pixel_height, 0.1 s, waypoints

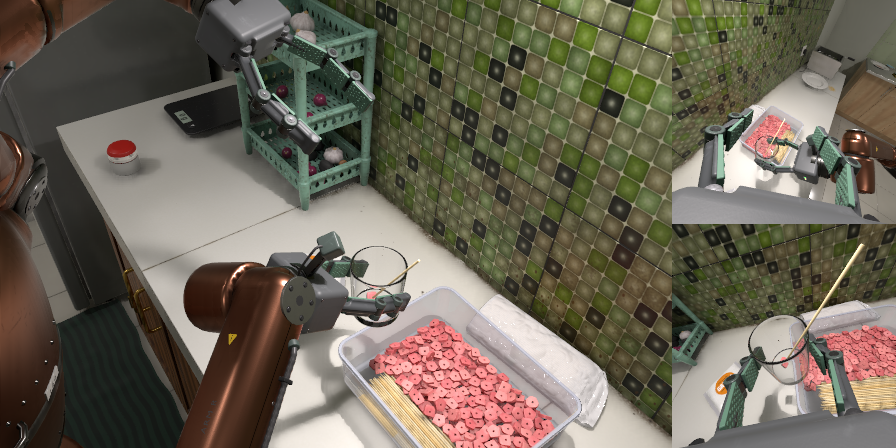R 59 605 568, 65 52 56, 65 0 -76, 74. L 0 350 596, 71 51 -49, -56 -1 -83, 102. Camera 762, 0 65 76, 100 0 0

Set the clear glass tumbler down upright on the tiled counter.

R377261147501495500486 L330093419502498502507
